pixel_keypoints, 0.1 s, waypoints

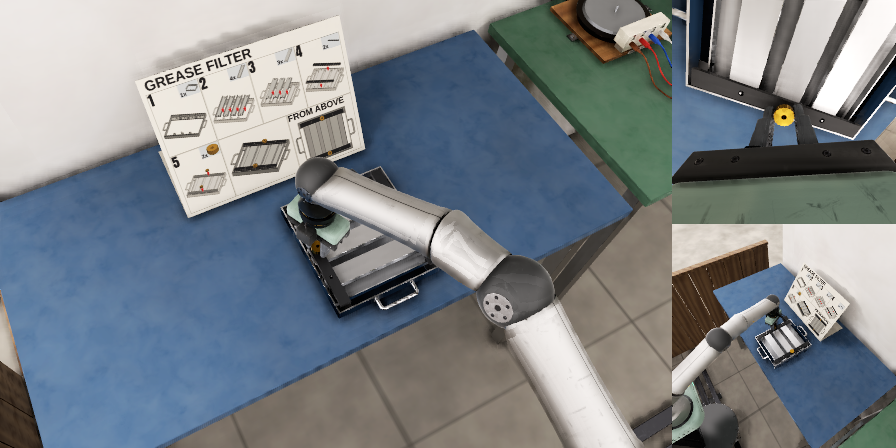R -35 43 1196, -3 51 86, 80 53 -28, 24. Base. Camera 1113, 3 -51 -86

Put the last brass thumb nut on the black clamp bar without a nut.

R481486507477530503485538509 B500501500
